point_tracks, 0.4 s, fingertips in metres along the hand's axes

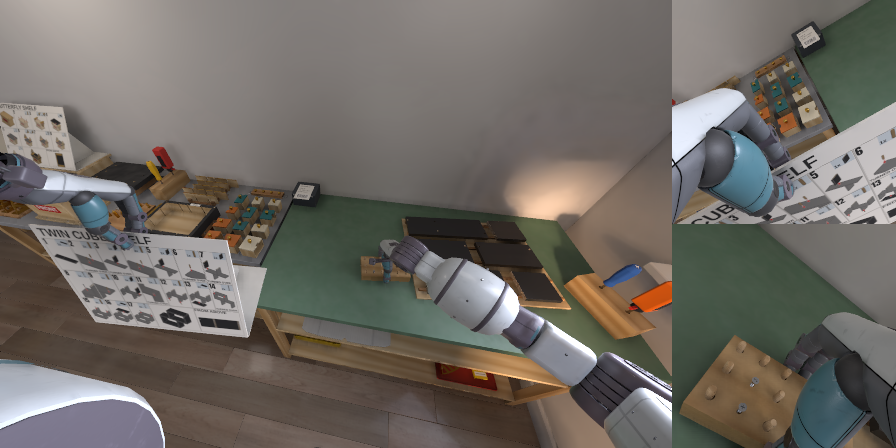R 188 164 865, 0 72 70, 4 -70 72, 84, tips 22 3 154, 30 107 155, 6 108 154. L -423 32 458, 0 83 56, -7 56 -83, 0, tips 20 -53 152, 29 -69 154, 5 -70 155. Base. Camera 754, 0 -71 -71
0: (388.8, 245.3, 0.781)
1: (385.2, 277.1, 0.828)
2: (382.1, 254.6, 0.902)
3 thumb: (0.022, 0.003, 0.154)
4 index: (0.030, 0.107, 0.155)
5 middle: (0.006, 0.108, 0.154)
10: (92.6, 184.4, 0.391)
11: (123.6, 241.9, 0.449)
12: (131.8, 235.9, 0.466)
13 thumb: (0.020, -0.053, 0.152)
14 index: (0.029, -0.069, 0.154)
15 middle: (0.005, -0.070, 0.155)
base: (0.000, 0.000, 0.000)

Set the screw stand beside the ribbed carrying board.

0: (388.7, 245.5, 0.782)
1: (384.9, 275.8, 0.833)
2: (382.3, 256.5, 0.898)
3 thumb: (0.023, 0.030, 0.153)
4 index: (0.029, 0.091, 0.154)
5 middle: (0.006, 0.098, 0.154)
10: (92.2, 184.1, 0.390)
11: (123.3, 241.7, 0.448)
12: (131.5, 235.7, 0.465)
13 thumb: (0.031, -0.083, 0.137)
14 index: (0.029, -0.048, 0.145)
15 middle: (0.006, -0.057, 0.148)
